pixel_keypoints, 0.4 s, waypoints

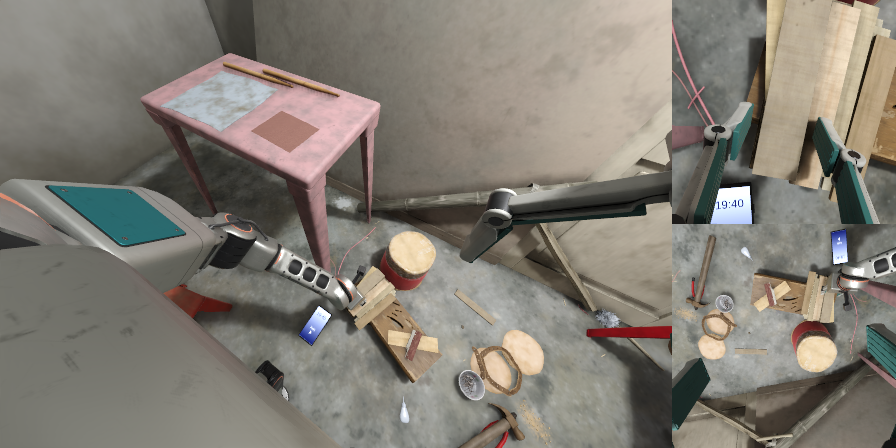R 190 61 189, 0 53 85, -85 -45 28, 144. L 80 275 884, 26 30 92, 65 64 -40, 62. Camera 1039, 0 -53 -85

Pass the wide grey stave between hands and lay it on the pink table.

R913489503848698498624534504 L513601504523610510515594497
